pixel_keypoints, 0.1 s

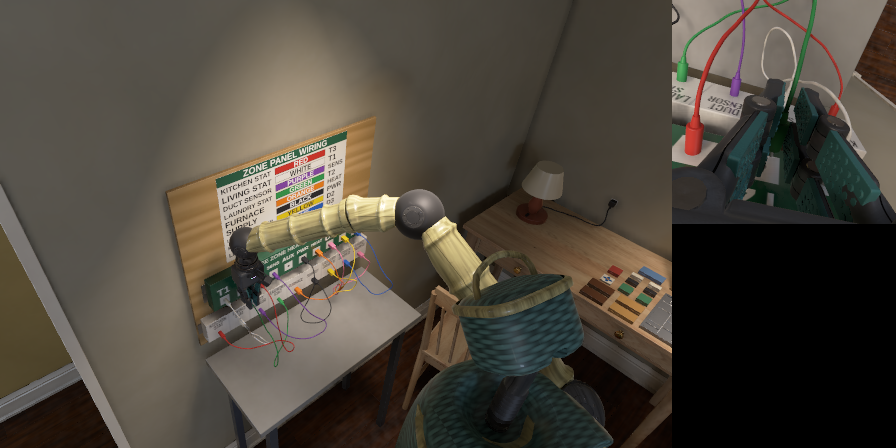R -261 227 1394, -7 76 64, -75 38 -53, 12. Camera 1332, 5 -78 -63

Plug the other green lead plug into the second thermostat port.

R412568501416606499411610503
